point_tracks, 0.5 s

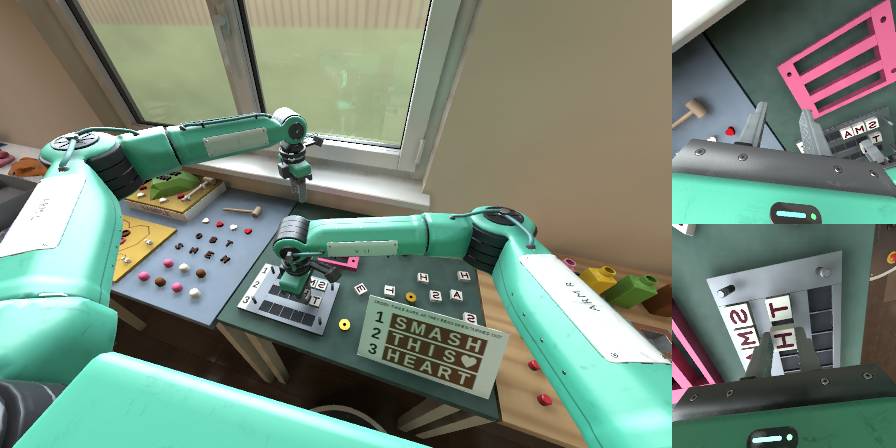R -84 181 591, 0 73 68, -30 65 -70, 27. L -115 -93 700, 0 72 70, 57 57 -59, 40. Base. Camera 586, 0 -73 -69
0: (297.9, 264.2, 0.509)
1: (306.6, 284.3, 0.607)
2: (299.4, 299.7, 0.574)
10: (293.0, 158.0, 0.617)
11: (302.7, 198.2, 0.682)
12: (293.7, 188.7, 0.718)
base: (0.000, 0.000, 0.000)

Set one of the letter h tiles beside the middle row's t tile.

0: (298.6, 268.3, 0.521)
1: (306.3, 289.0, 0.615)
2: (300.8, 300.9, 0.590)
